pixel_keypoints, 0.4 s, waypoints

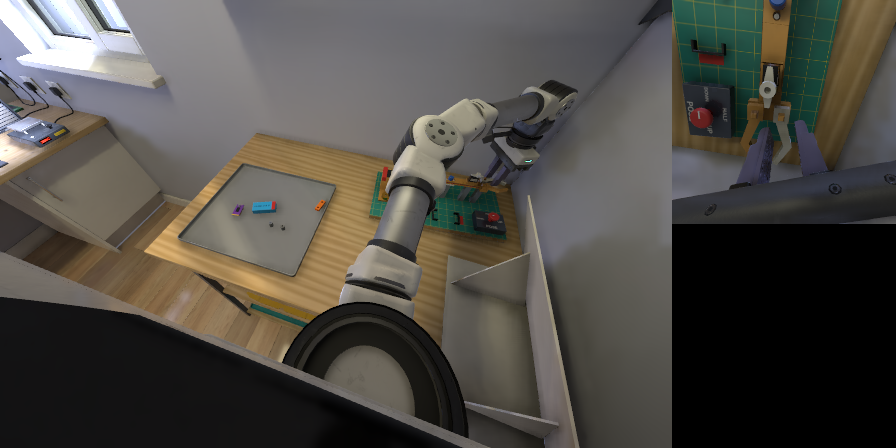R 468 -138 670, 1 58 81, -10 -81 58, 26. Base. Head 18 54. Camera 571, 0 -59 -81

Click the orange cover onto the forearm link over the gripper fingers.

R681349422656418432649402435
